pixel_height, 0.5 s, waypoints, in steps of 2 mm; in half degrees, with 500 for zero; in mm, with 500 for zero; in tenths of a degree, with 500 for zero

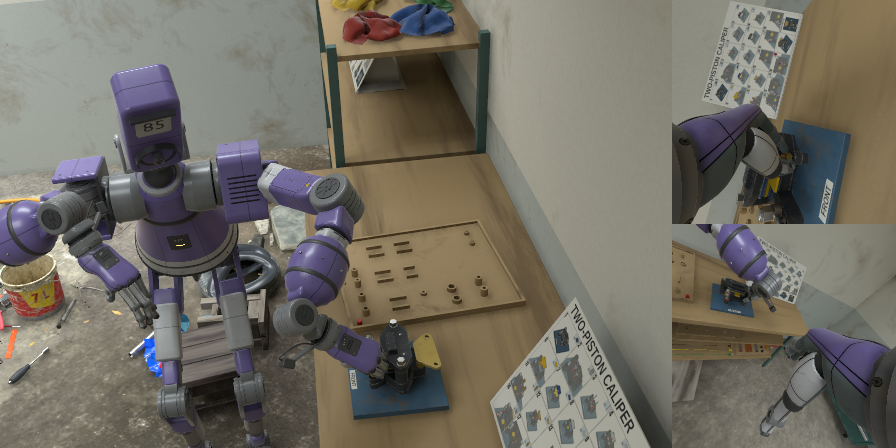R -469 925 1148, 1 100 0, 83 -1 -56, 96, tips 15 -12 123, 21 106 124, 4 106 125, -13 107 122. L -8 1118 1127, 28 86 42, -87 4 49, 4, tips 15 -33 125, 16 -61 126, 6 -44 73, -10 -40 65. Base. Camera 2014, -4 55 83, 100 7 0

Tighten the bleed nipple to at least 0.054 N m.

R130305545 L372371448500546500496t501485495i502514495m500500498r500500499 B500500500
